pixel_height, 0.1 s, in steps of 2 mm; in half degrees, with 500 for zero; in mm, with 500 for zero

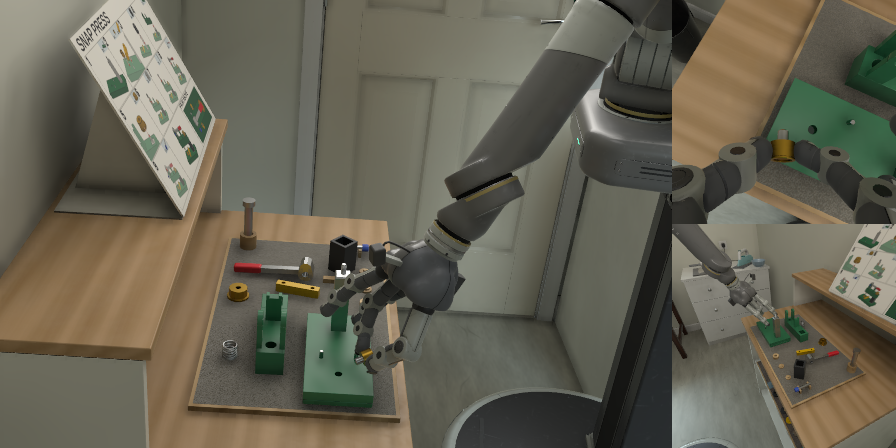R 101 688 953, -46 88 -13, -37 -5 93, 16, tips 0 -22 175, 30 94 176, 0 17 178, -30 95 176. Camera 1546, 3 46 89, 100 -7 0

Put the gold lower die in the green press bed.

R369345432504485490485t500510496i500500500m500483494r500500500
